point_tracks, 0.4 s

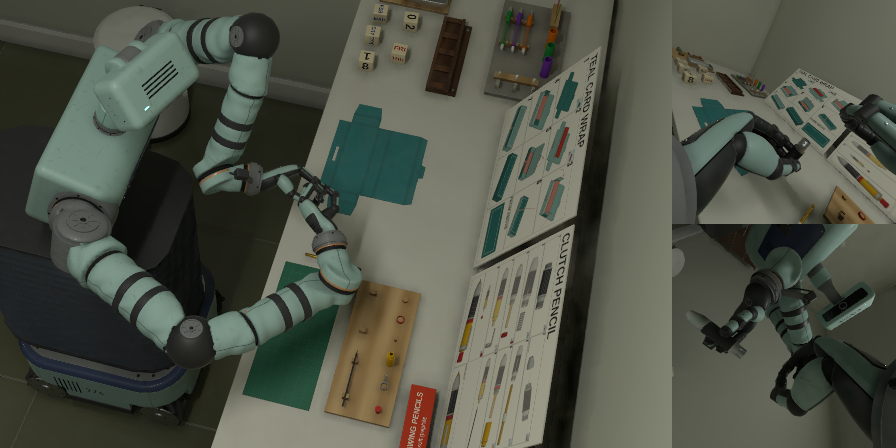R -17 -77 1915, 38 -77 52, -85 -51 -14, 0, tips 15 33 90, 16 42 91, 6 37 57. L -41 -50 1992, 75 66 -9, -63 65 -44, 10, tips 13 -27 105, 18 -50 105, 3 -50 106. Base. Camera 1777, 2 -53 -84
0: (301.0, 231.2, 1.853)
1: (330.5, 185.2, 1.917)
2: (321.6, 179.7, 1.914)
3: (0.015, 0.033, 0.090)
4: (0.016, 0.042, 0.091)
5: (0.006, 0.037, 0.057)
10: (269.4, 158.0, 2.004)
11: (309.5, 202.5, 1.986)
12: (319.1, 192.9, 1.999)
13: (0.013, -0.027, 0.105)
14: (0.018, -0.050, 0.105)
15: (0.003, -0.050, 0.106)
base: (0.000, 0.000, 0.000)

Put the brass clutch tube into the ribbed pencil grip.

0: (299.7, 235.7, 1.849)
1: (329.4, 189.2, 1.912)
2: (320.4, 183.7, 1.909)
3: (0.015, 0.034, 0.089)
4: (0.016, 0.041, 0.090)
5: (0.005, 0.037, 0.057)
10: (268.2, 161.4, 1.999)
11: (310.0, 204.4, 1.984)
12: (316.5, 197.9, 1.992)
13: (0.014, -0.049, 0.097)
14: (0.017, -0.039, 0.101)
15: (0.004, -0.040, 0.101)
base: (0.000, -0.001, 0.000)
